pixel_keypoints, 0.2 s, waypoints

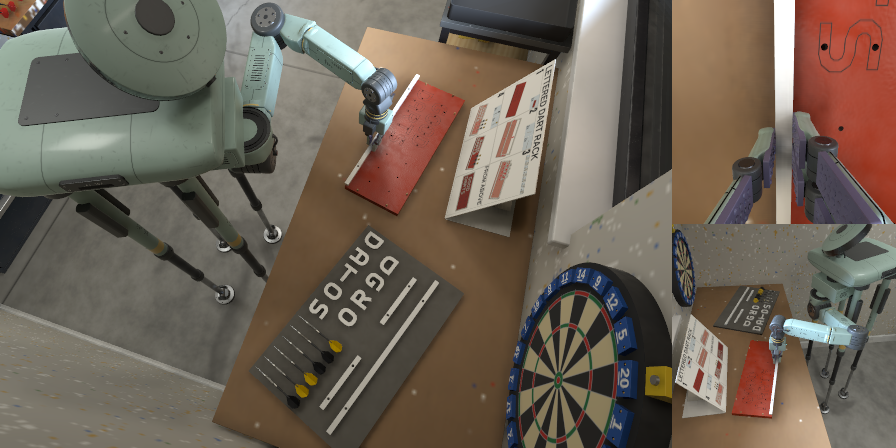R 116 -257 1221, 3 37 93, 86 47 -21, 12. Base. Camera 1096, -3 -37 -93

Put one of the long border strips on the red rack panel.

R538343508532376506539380508 B500500500
